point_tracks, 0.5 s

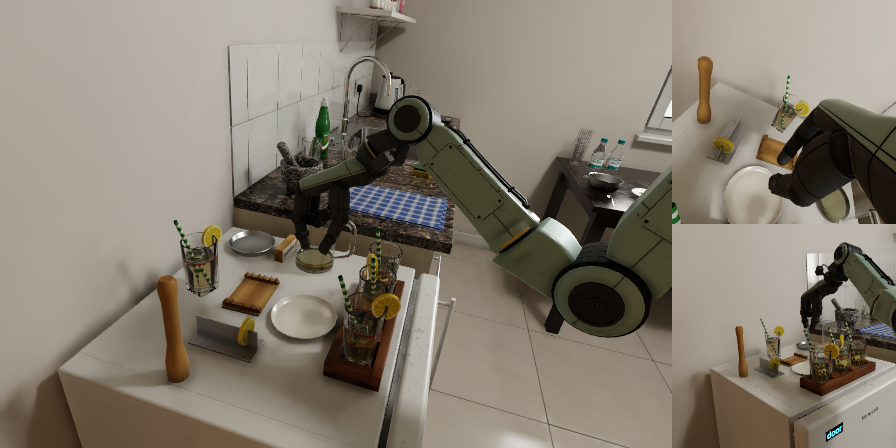R -37 31 693, -17 94 29, -91 -26 32, 6, tips 19 38 149, 21 74 151, 8 52 89, -13 49 80. Camera 527, 9 -89 -45
0: (325.1, 174.3, 0.658)
1: (320.8, 242.6, 0.688)
2: (307.9, 238.7, 0.697)
3: (0.019, 0.038, 0.149)
4: (0.021, 0.074, 0.151)
5: (0.008, 0.052, 0.089)
6: (-0.013, 0.049, 0.080)

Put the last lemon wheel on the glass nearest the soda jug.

0: (264.3, 219.9, 0.615)
1: (268.6, 286.1, 0.661)
2: (255.2, 281.9, 0.668)
6: (-0.013, 0.049, 0.079)
